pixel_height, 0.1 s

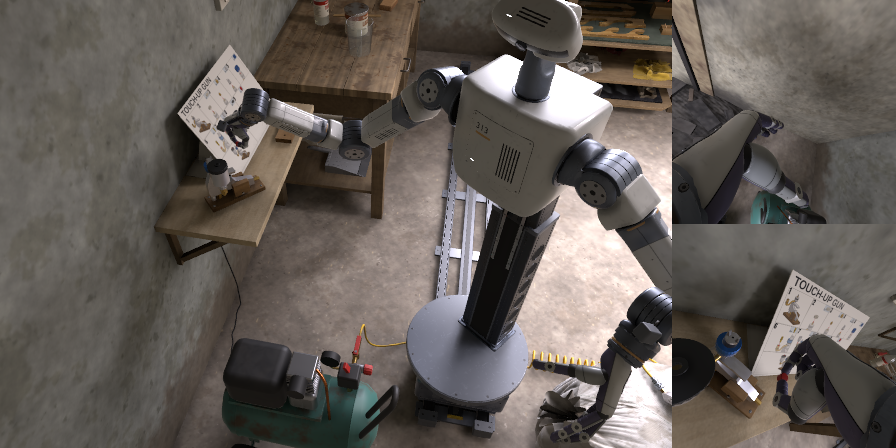R -333 1022 1263, -2 100 2, -68 -3 73, 3, tips 18 33 107, 18 56 109, 7 45 63, -10 43 56, -22 42 51. L 328 863 373, -88 47 10, -15 -46 87, 96, tips 15 12 123, 21 -106 124, 4 -106 125, -13 -107 122, -28 -104 102. Base. Camera 1215, -3 74 67, 100 3 0

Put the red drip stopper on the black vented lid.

R228147220499481501497t501515492i504482488m500500500r500499500l501499501 L548399352 B500500500
